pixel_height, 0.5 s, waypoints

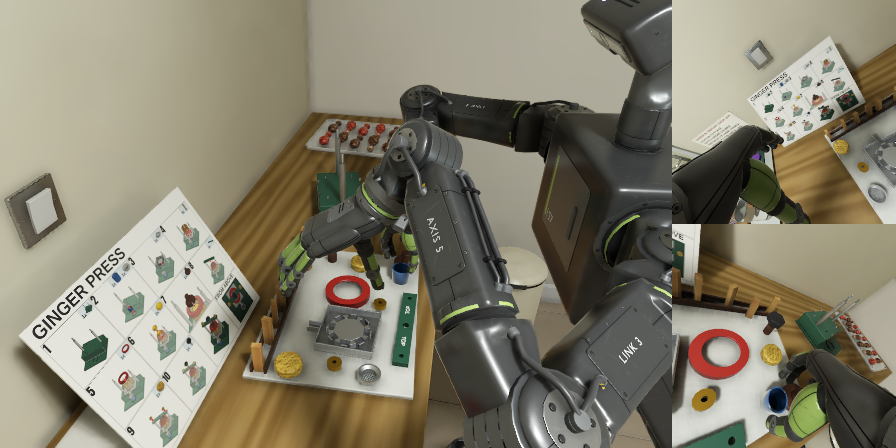R 134 663 892, 0 100 -1, -57 0 82, 53, tips 15 13 125, 24 81 125, 6 81 125, -10 40 66, -22 39 59. L -7 429 534, 0 100 0, 99 0 -10, 96, tips 15 12 123, 21 -106 124, 4 -106 125, -13 -107 122, -28 -104 102. Base. Camera 736, -1 54 84, 100 1 0

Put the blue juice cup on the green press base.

R401258071500509500501t500500500i500500500m500500500r500500500l500500500 L332279307 B500500500
